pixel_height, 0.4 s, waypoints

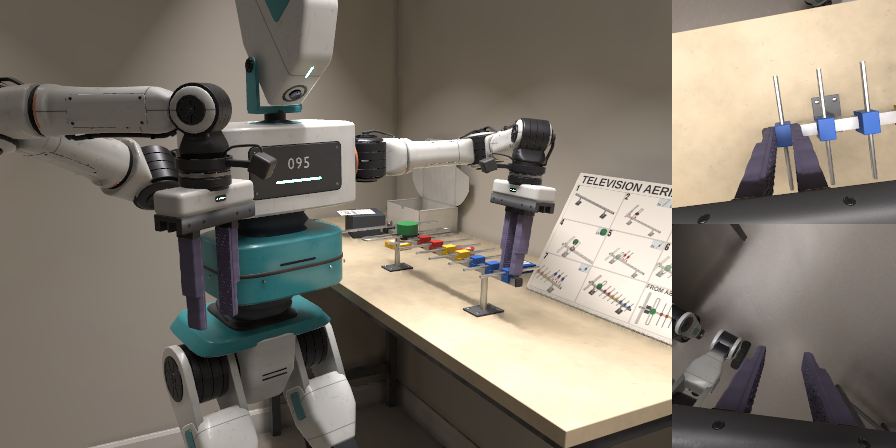R -162 272 739, 0 100 0, -54 0 -84, 46. L 339 335 1141, -13 99 -6, -40 1 92, 19. Base. Camera 452, 0 21 98, 100 1 0

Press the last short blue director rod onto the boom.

R213311180499499500500 L510266117500499500515 B500500500
